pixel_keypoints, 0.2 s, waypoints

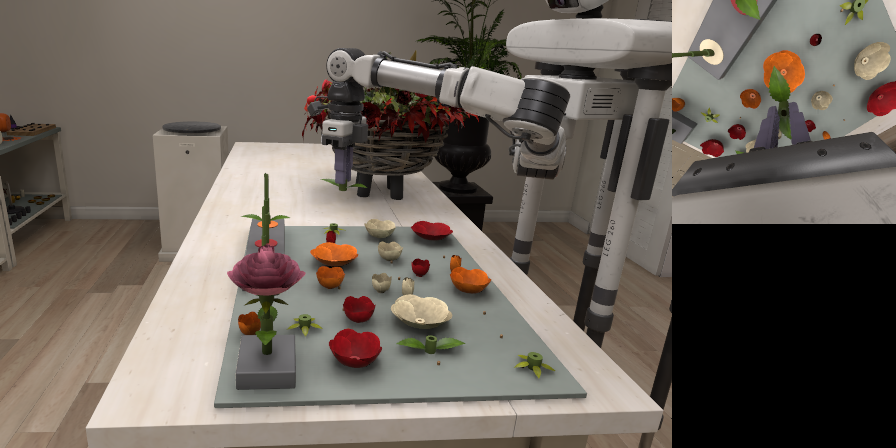R 15 -100 1080, -3 94 34, 46 -29 84, 16. Base. Camera 1381, 4 -94 -33

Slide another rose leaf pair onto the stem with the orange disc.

R489330533485416533491411529 B500500500
